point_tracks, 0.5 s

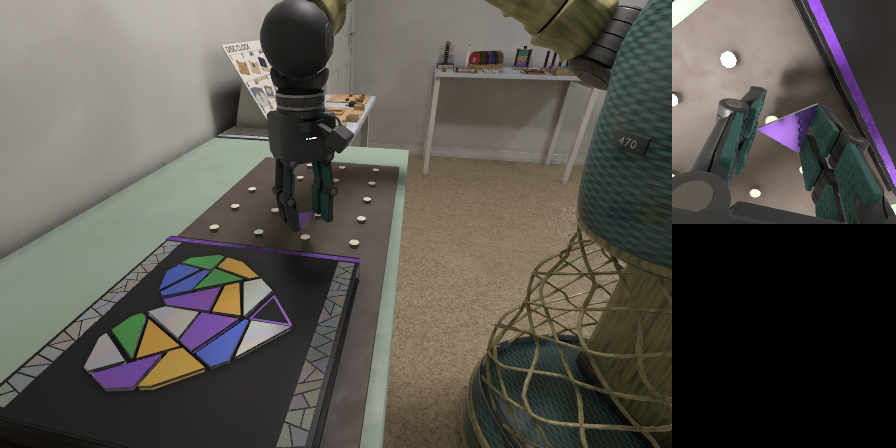R -46 -22 546, 0 87 50, -86 25 -44, 43. Camera 1110, 0 -87 -50
0: (301.0, 130.5, 0.486)
1: (323.0, 204.1, 0.560)
2: (285.9, 213.8, 0.532)

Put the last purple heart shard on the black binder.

0: (272.3, 155.2, 0.360)
1: (293.7, 241.2, 0.443)
2: (267.8, 267.6, 0.396)
